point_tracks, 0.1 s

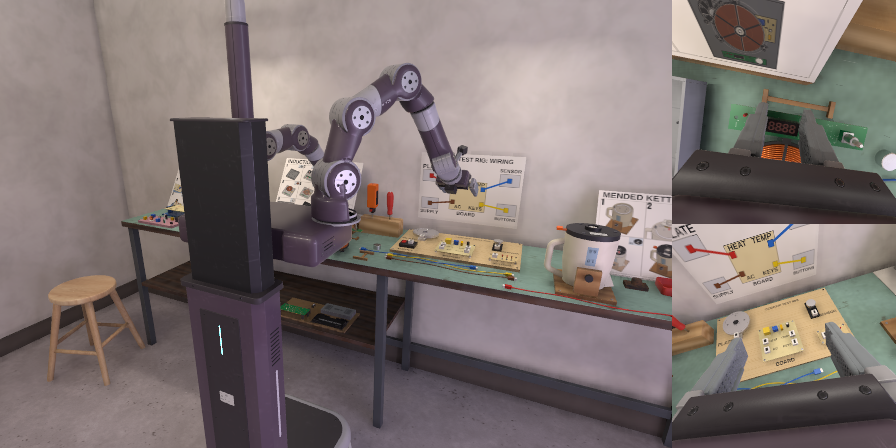R 422 -117 1334, 48 29 83, 83 16 -53, 94. L 14 -10 1721, 15 79 59, 90 14 -41, 39. Base. Camera 575, -1 -96 -29
0: (450.8, 174.9, 1.235)
1: (442.6, 186.9, 1.364)
2: (476.1, 190.7, 1.304)
10: (334.0, 197.9, 1.651)
11: (344.2, 221.6, 1.709)
12: (332.1, 219.8, 1.733)
base: (0.000, 0.000, 0.000)

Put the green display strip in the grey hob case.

0: (450.8, 174.9, 1.235)
1: (442.6, 186.9, 1.365)
2: (476.1, 190.8, 1.304)
10: (331.2, 197.5, 1.633)
11: (337.5, 220.8, 1.700)
12: (333.3, 220.1, 1.708)
